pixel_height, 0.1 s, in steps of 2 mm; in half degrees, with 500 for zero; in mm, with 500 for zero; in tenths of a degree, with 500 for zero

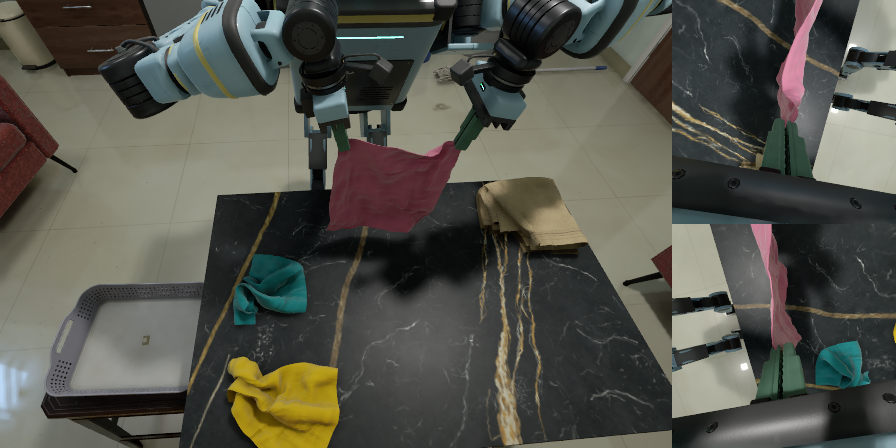R 17 423 482, 23 97 2, 7 0 -100, 2. L 233 427 492, -21 98 -2, -7 0 100, 2. Base. Camera 1471, 1 81 58, 100 -1 0

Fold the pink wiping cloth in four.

R344137521500501501498 L461136520500500500502
